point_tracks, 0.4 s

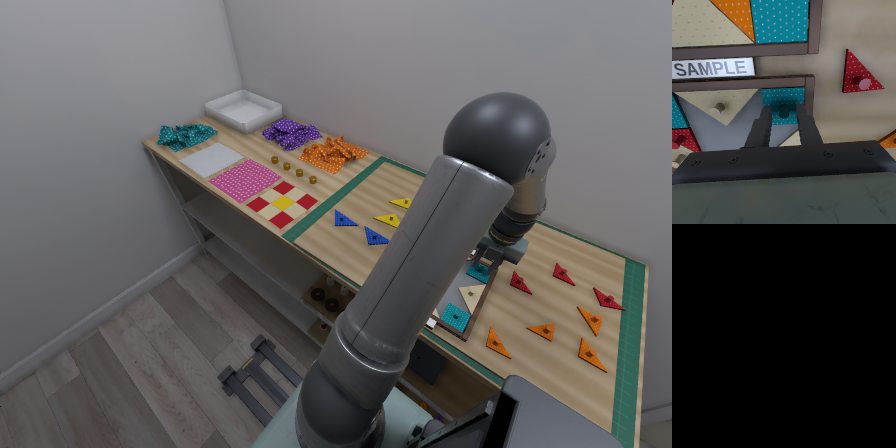R 390 111 749, 0 69 72, 82 41 -40, 30. Base. Camera 1486, 0 -69 -72
0: (501.3, 235.0, 0.662)
1: (472.6, 260.6, 0.759)
2: (491.8, 269.4, 0.739)
base: (0.000, 0.000, 0.000)

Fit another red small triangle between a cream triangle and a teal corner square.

0: (525.3, 235.4, 0.644)
1: (492.8, 261.6, 0.740)
2: (513.1, 270.7, 0.720)
